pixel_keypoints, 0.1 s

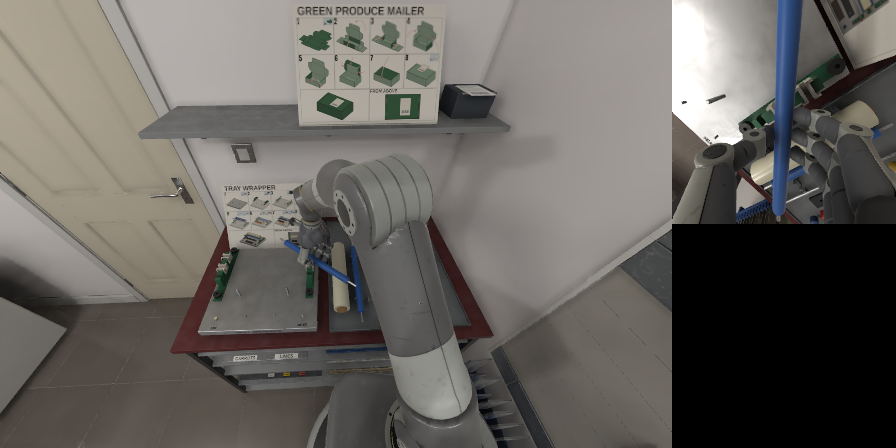R -80 128 842, -2 74 67, 59 -53 61, 19, tips 0 -23 175, 30 19 177, 0 19 178, -30 19 177. Base. Camera 816, 0 -72 -69

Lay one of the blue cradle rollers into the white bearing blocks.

R464516499465552504469546495t500518493i500492497m500491497r500493498 B500500500
